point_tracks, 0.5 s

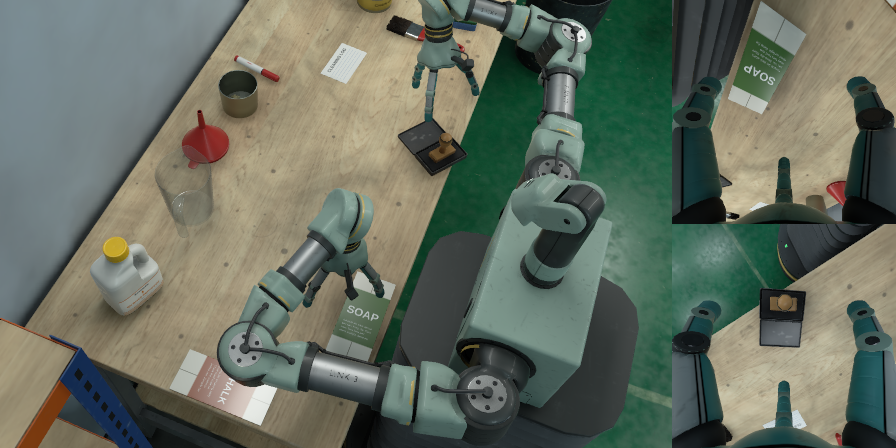R 237 -292 1626, 11 74 67, -99 16 -1, 142, tips 0 -82 146, 71 41 147, -71 41 147. L 9 107 1403, -4 52 85, -77 52 -35, 142, tips 0 82 147, 71 -41 147, -71 -41 146. Camera 1401, 4 -52 -85
0: (437.9, 47.8, 1.546)
1: (473.7, 89.6, 1.627)
2: (403.8, 100.7, 1.625)
3: (0.000, -0.082, 0.146)
4: (0.071, 0.041, 0.147)
5: (-0.071, 0.041, 0.147)
10: (342.5, 247.3, 1.300)
11: (307.1, 300.2, 1.374)
12: (370.7, 254.8, 1.431)
13: (0.000, 0.082, 0.147)
14: (0.071, -0.041, 0.147)
15: (-0.071, -0.041, 0.146)

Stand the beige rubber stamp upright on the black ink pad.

done
